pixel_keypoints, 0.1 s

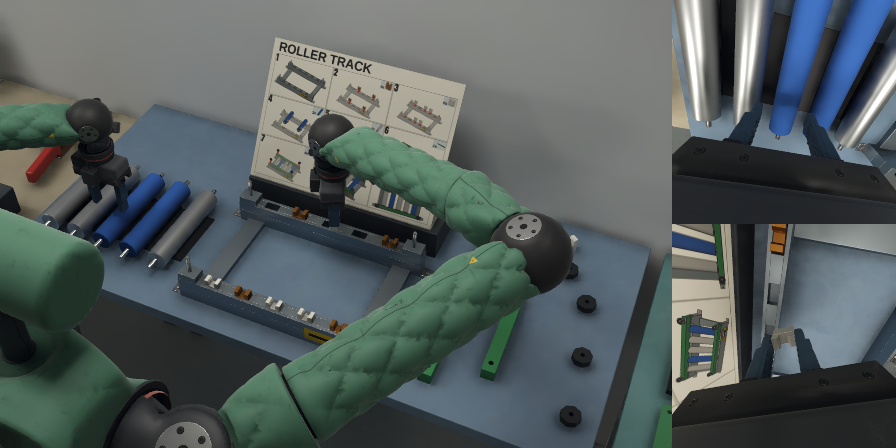R -2 -20 1756, 2 66 75, -5 75 -66, 29. L -476 -49 1838, 1 72 69, 90 29 -31, 57. Base. Camera 1322, -1 -72 -69

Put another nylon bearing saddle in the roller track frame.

R486415505488471500489482511 L264398500
